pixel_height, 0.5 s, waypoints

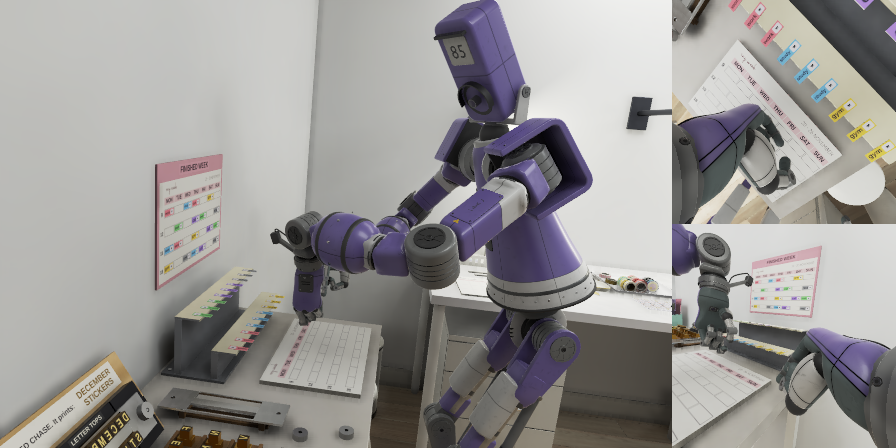R 5 454 1263, -31 72 -63, -86 -49 -13, 0, tips 21 45 81, 17 48 125, 6 43 74, -10 40 66. L -22 441 1111, 25 65 72, 10 -76 65, 9, tips 17 -30 106, 18 -65 108, 6 -43 74, -10 -40 66. Base. Camera 519, 2 21 98, 100 -8 0

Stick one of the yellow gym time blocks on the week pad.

R324292065500500500500t500500500i500500500m500500500r500500500 L307296077446500503501t500501500i500500499m500500500r500500499 B500500500
